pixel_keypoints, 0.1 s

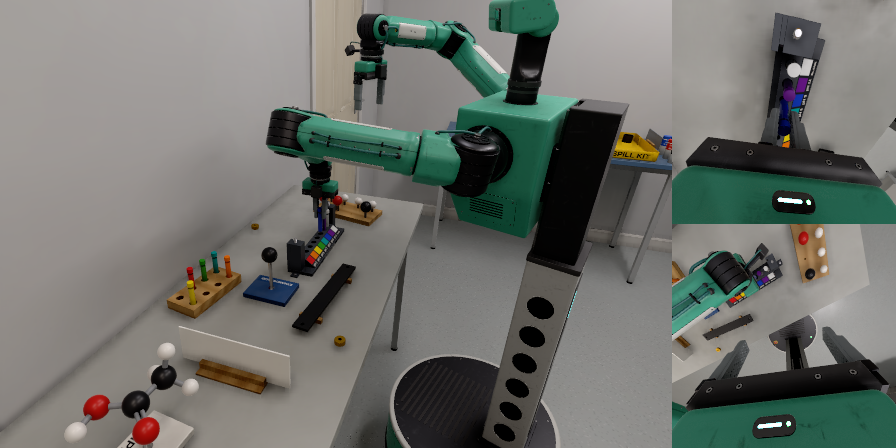R 102 -369 1280, -1 89 45, 60 -35 72, 110. L -53 -32 1420, -1 90 44, 95 15 -28, 16. Base. Camera 722, 2 -89 -45

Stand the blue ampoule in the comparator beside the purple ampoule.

R534256500520323500543314500 L483439504487491505480488503 B500500500
